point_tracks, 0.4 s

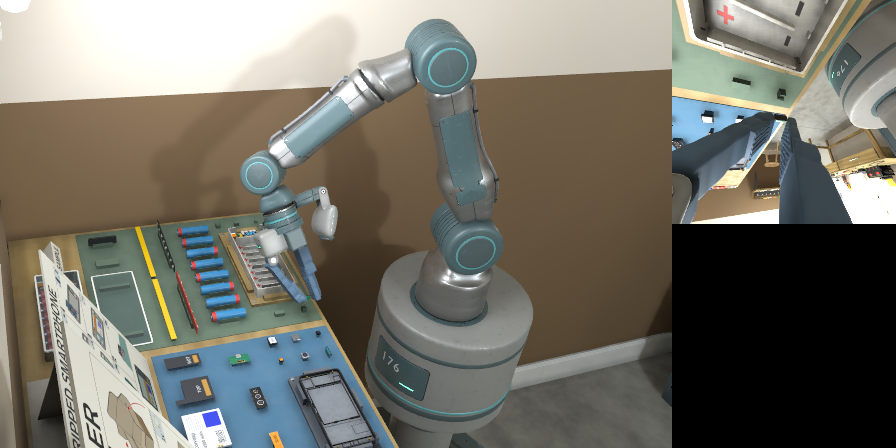R -46 133 1432, 35 92 18, 86 -39 33, 14. Base. Camera 958, 13 -82 -55
0: (287.8, 235.3, 1.410)
1: (302.9, 297.2, 1.426)
2: (318.5, 289.6, 1.437)
base: (0.000, 0.000, 0.000)

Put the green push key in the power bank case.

0: (265.4, 228.0, 1.399)
1: (281.4, 290.4, 1.415)
2: (296.7, 283.1, 1.425)
